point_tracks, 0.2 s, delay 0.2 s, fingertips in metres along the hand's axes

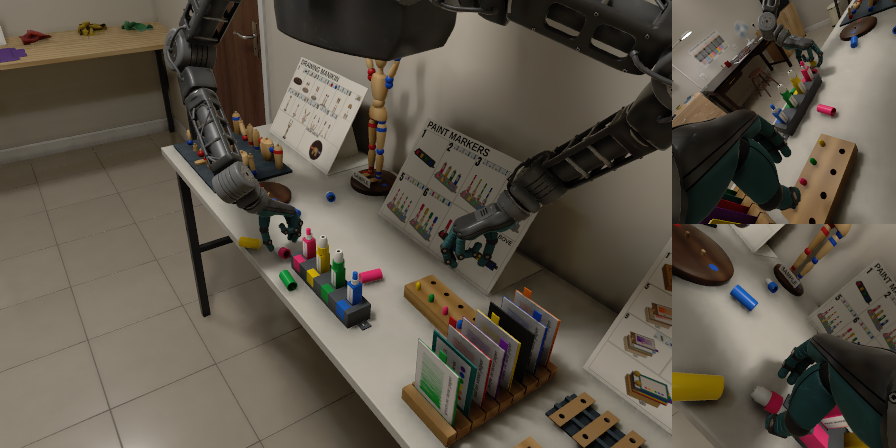R -136 43 1289, 11 90 43, 74 -36 57, 49, tips 15 15 124, 24 79 125, 6 79 125, -10 40 66. L 264 72 1039, -1 84 54, 100 4 -4, 40, tips 15 -19 124, 24 -74 126, 7 -74 125, -10 -40 66. Base. Camera 1585, 1 -84 -54
0: (272.9, 195.9, 1.238)
1: (269.3, 245.6, 1.270)
2: (291.4, 235.1, 1.309)
3 thumb: (0.015, 0.015, 0.124)
4 index: (0.024, 0.079, 0.125)
5 middle: (0.006, 0.079, 0.125)
6 ring: (-0.010, 0.040, 0.066)
10: (476.1, 207.5, 0.974)
11: (481.7, 259.5, 1.037)
12: (451.4, 258.3, 1.040)
13 thumb: (0.015, -0.019, 0.124)
14 index: (0.024, -0.074, 0.126)
15 middle: (0.007, -0.074, 0.125)
16 ring: (-0.010, -0.040, 0.066)
base: (0.000, 0.000, 0.000)

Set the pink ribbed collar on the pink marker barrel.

0: (273.8, 203.8, 1.249)
1: (272.8, 251.5, 1.285)
2: (289.6, 243.4, 1.315)
3 thumb: (0.015, 0.023, 0.124)
4 index: (0.024, 0.070, 0.125)
5 middle: (0.006, 0.070, 0.125)
6 ring: (-0.010, 0.040, 0.065)
10: (476.1, 207.5, 0.974)
11: (481.9, 259.5, 1.037)
12: (451.5, 258.3, 1.040)
